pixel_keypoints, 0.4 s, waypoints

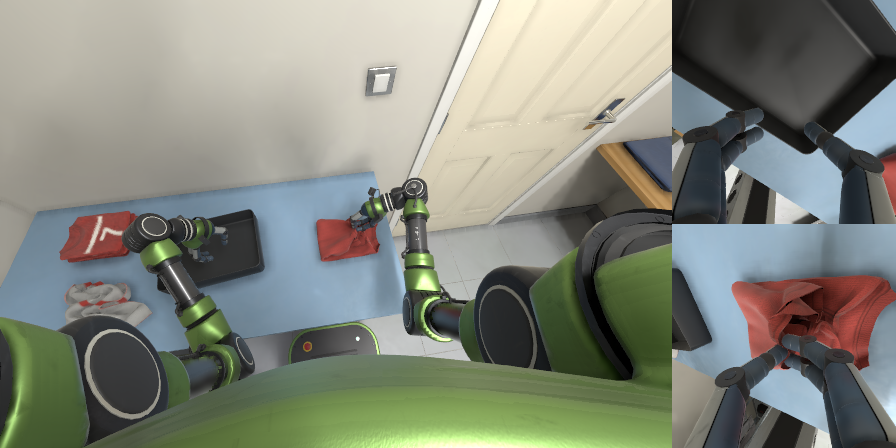R 73 6 876, -47 47 75, 87 11 48, 0, tips 0 -5 145, 12 7 146, -12 7 146. L -385 78 785, 0 46 89, 67 -66 34, 45, tips 0 31 146, 12 -30 147, -12 -30 147. Base. Head -8 62. Camera 1703, 0 -47 -88

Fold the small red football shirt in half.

R543485551520507541527508547t500530480i500476487m500477488 L361511500389524502370548498t500500500i500499500m500500500 B500500500
